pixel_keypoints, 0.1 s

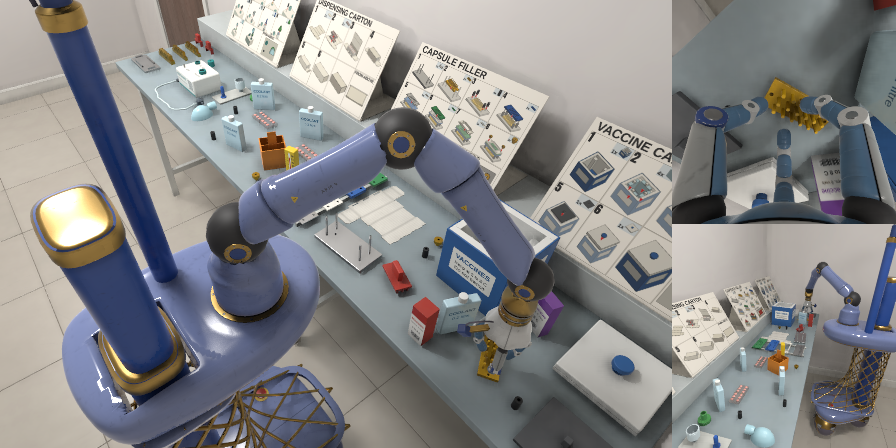R 331 275 944, 0 72 69, 38 -64 67, 42, tips 0 -29 147, 25 14 147, -25 15 147. Base. Camera 906, 0 -72 -69

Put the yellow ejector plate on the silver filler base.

R670652511653717513657684508t500500501i500500500m500500500 B500500500
